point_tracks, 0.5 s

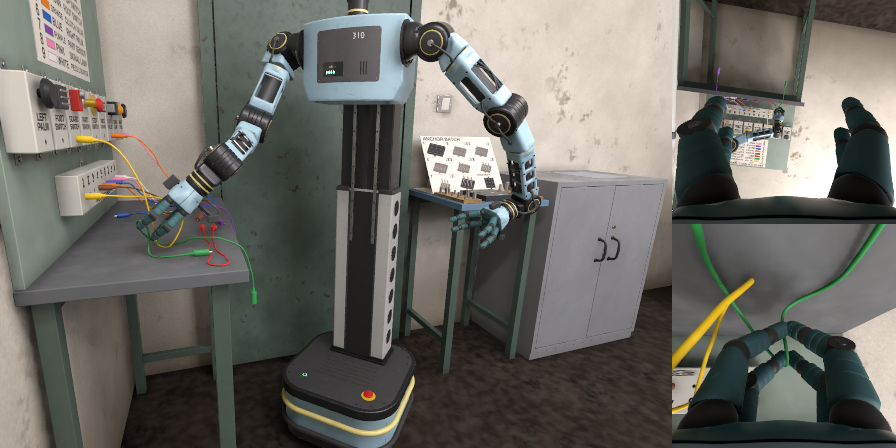R -416 11 857, -72 69 -10, 34 22 -91, 0, tips 18 -1 130, 19 8 130, -19 9 131, -19 -1 131. L 399 23 1159, -88 43 -19, 36 35 -87, 112, tips 19 66 131, 19 -66 131, -19 -66 131, -19 66 131. Base. Camera 1101, 2 -97 -24
0: (189.5, 191.1, 0.869)
1: (149.5, 226.7, 0.866)
2: (148.5, 228.8, 0.848)
3: (0.018, -0.001, 0.130)
4: (0.019, 0.008, 0.130)
5: (-0.019, 0.009, 0.131)
6: (-0.019, -0.001, 0.131)
10: (498.6, 214.0, 1.182)
11: (481.9, 239.1, 1.102)
12: (453.2, 223.1, 1.216)
13: (0.019, 0.066, 0.131)
14: (0.019, -0.066, 0.131)
15: (-0.019, -0.066, 0.131)
16: (-0.019, 0.066, 0.131)
base: (0.000, 0.000, 0.000)

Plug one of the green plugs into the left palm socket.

0: (189.4, 191.1, 0.869)
1: (149.5, 226.7, 0.866)
2: (148.5, 228.9, 0.848)
3: (0.018, 0.022, 0.113)
4: (0.019, -0.029, 0.104)
5: (-0.019, -0.029, 0.103)
6: (-0.019, 0.035, 0.100)
10: (498.6, 213.9, 1.183)
11: (481.9, 239.1, 1.102)
12: (453.2, 223.1, 1.216)
base: (0.000, 0.000, 0.001)
